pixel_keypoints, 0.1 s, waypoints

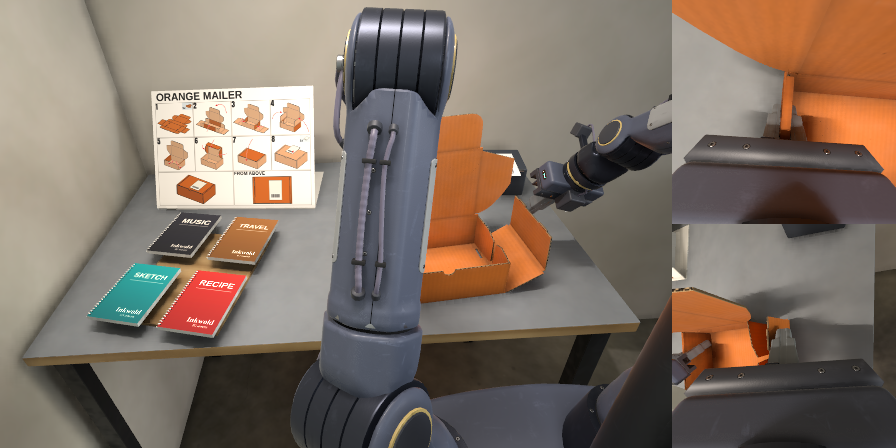R 381 -31 849, -30 41 86, 95 18 25, 0. L 83 71 881, 1 44 90, 99 -11 5, 9. Base. Camera 596, -6 -81 -58

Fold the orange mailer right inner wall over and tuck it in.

R738427496678470491703477503 L546518503545551504534552504 B500500500
